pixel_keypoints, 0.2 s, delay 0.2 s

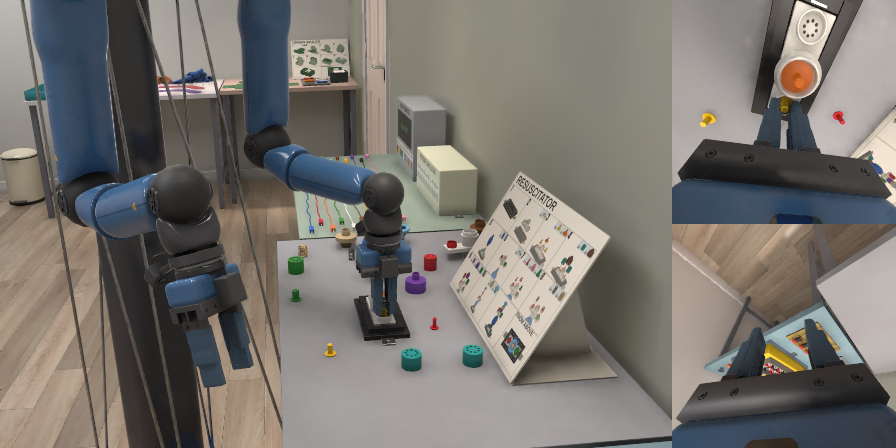R -136 180 851, 25 97 6, 42 -16 89, 52. L 91 156 1287, 3 94 33, 98 -9 19, 14. Base. Camera 623, -3 -94 -33

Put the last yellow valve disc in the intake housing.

R366575500374728500407697500 L521535466532624467512628466 B500500500
